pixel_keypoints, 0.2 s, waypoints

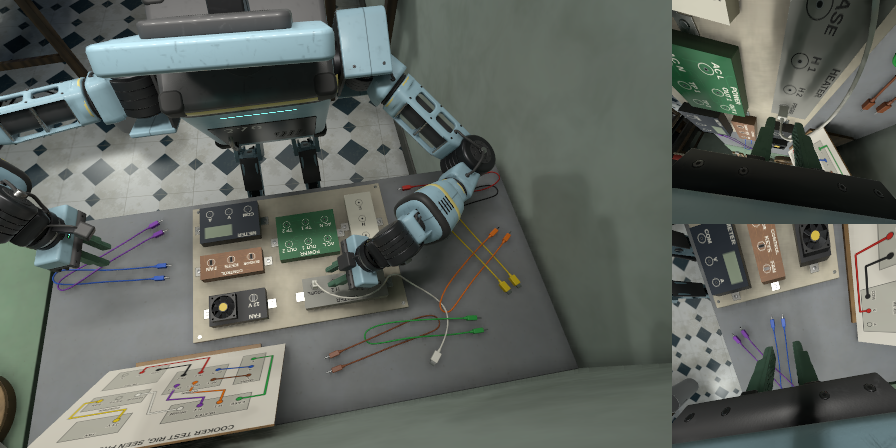R -488 63 744, 17 38 91, 16 90 -40, 25. L -8 124 846, -60 41 68, 17 90 -40, 25. Base. Camera 932, 0 -40 -91

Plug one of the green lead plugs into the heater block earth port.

R216513500 L544538447512588452507547464 B500500500
